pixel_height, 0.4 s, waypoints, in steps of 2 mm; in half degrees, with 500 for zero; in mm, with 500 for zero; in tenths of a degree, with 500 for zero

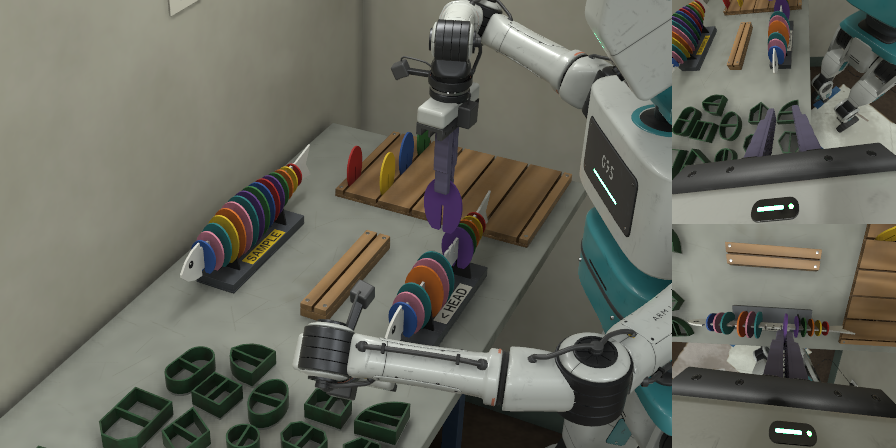R 180 928 1558, 0 100 1, 53 -1 84, 3. L 45 995 1156, 21 71 67, 95 0 -30, 30. Base. Camera 2007, 0 54 84, 100 0 0

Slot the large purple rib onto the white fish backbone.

R442207532499490500497 L368373506500498500500 B500500500
